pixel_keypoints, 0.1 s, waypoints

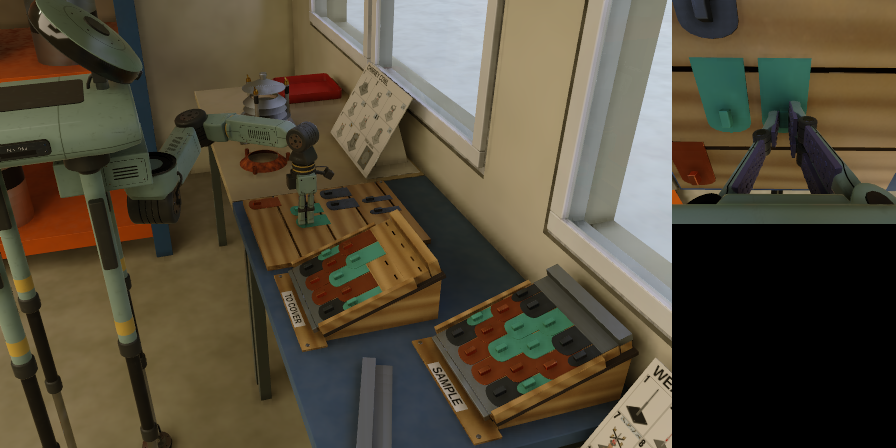R -89 -22 1866, 0 86 50, 29 48 -83, 11. Base. Camera 942, 0 -86 -50

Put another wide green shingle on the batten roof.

R467416487468470485470476489 B500500500
